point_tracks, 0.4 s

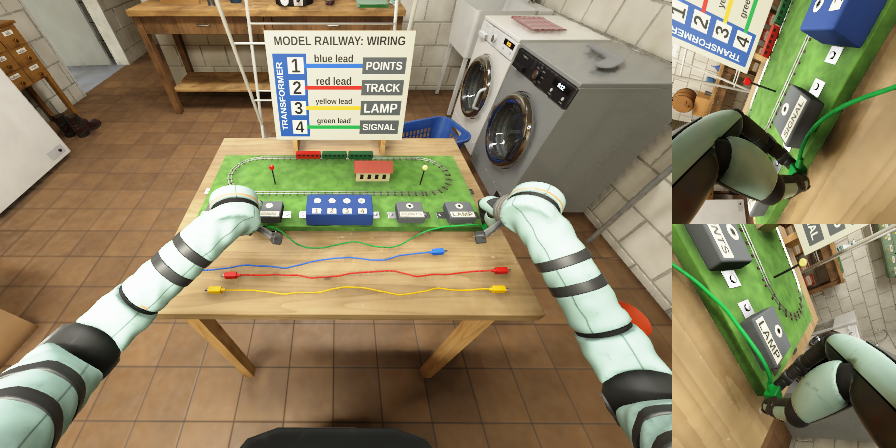R 357 4 643, 31 57 76, -8 -78 62, 3, tips 13 28 104, 13 49 105, 5 38 54. L -203 6 646, -31 57 76, -7 79 -61, 4, tips 15 -25 105, 14 -46 106, 6 -38 53. Base. Head 0 40. Camera 549, 0 -66 -75
0: (492.2, 191.3, 0.551)
1: (487.8, 228.3, 0.636)
2: (483.7, 220.7, 0.650)
3: (0.013, 0.028, 0.104)
4: (0.013, 0.049, 0.105)
5: (0.005, 0.038, 0.054)
10: (254.1, 192.8, 0.555)
11: (248.5, 229.7, 0.639)
12: (251.1, 221.7, 0.654)
13: (0.015, -0.025, 0.105)
14: (0.014, -0.046, 0.106)
15: (0.006, -0.038, 0.053)
base: (0.000, 0.000, 0.000)
head: (0.002, 0.704)

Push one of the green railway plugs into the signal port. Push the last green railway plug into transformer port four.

0: (489.3, 172.2, 0.532)
1: (469.5, 214.0, 0.623)
2: (466.8, 207.0, 0.635)
3: (0.014, 0.034, 0.103)
4: (0.014, 0.043, 0.103)
5: (0.005, 0.037, 0.054)
10: (238.0, 179.1, 0.543)
11: (249.3, 218.6, 0.635)
12: (250.8, 211.6, 0.647)
13: (0.016, -0.033, 0.103)
14: (0.014, -0.040, 0.104)
15: (0.006, -0.037, 0.054)
base: (0.000, 0.000, 0.001)
